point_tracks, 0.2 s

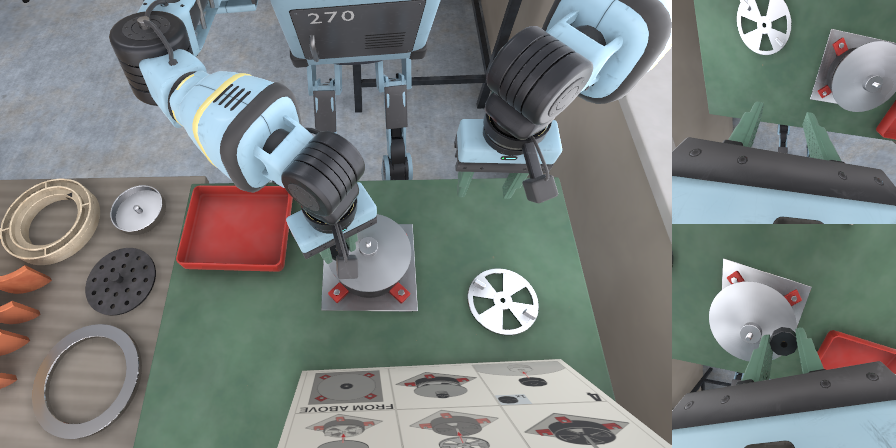R 4 39 635, 8 45 89, -88 45 -14, 31. L 214 -52 585, 8 44 89, -99 -4 11, 53. Base. Camera 1569, -8 -45 -89
0: (330.0, 211.2, 0.528)
1: (351.7, 240.7, 0.638)
2: (322.9, 255.5, 0.631)
10: (509.4, 133.2, 0.478)
11: (458.1, 186.1, 0.589)
12: (511.0, 187.6, 0.581)
base: (0.000, 0.000, 0.000)

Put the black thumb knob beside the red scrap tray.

0: (293.3, 234.7, 0.541)
1: (312.7, 265.2, 0.648)
2: (300.3, 268.7, 0.647)
10: (459.1, 151.1, 0.490)
11: (417.9, 198.9, 0.602)
12: (469.1, 202.5, 0.593)
